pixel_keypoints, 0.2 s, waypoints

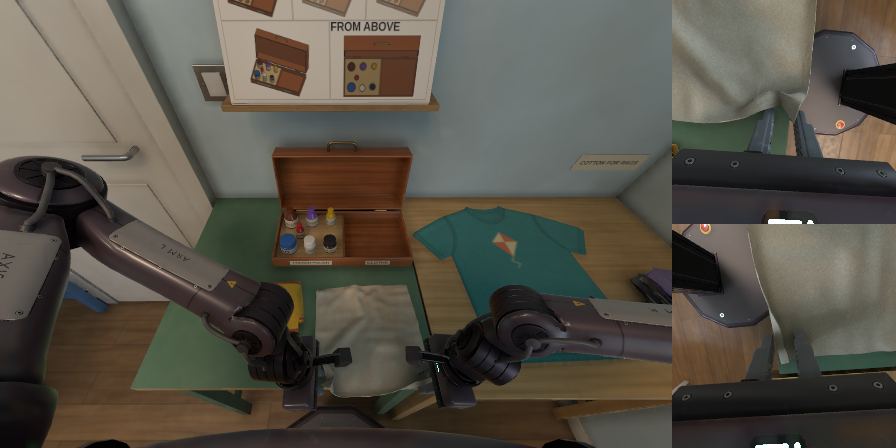R 183 327 526, -20 66 73, 0 -74 67, 22. L -37 329 523, 24 64 72, 0 75 -66, 22. Base. Head 0 48. Camera 1431, 0 -67 -75

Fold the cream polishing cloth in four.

R620713474 L460718472 B500500500
